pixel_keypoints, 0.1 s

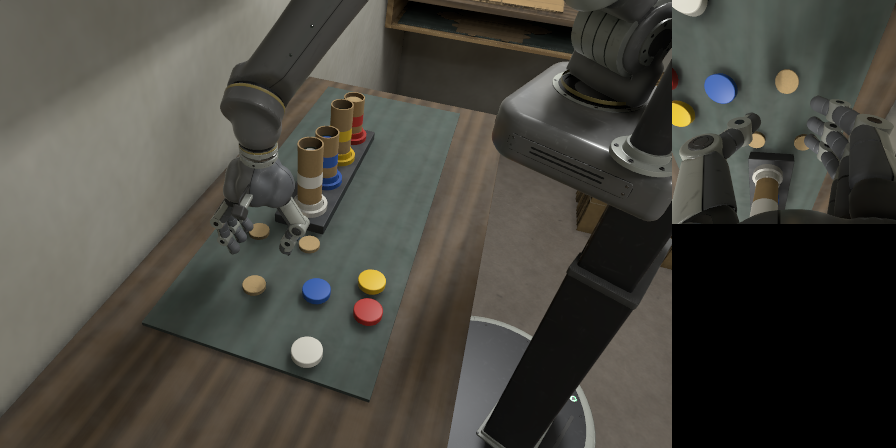R -132 25 892, -6 74 67, -96 -23 16, 64, tips 0 -44 176, 30 43 178, 0 43 178, -30 43 178. Base. Camera 720, 5 -74 -67

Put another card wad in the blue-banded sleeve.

R416479495442564495396546496t500500500i500500500m500501499r500500500 B500500500
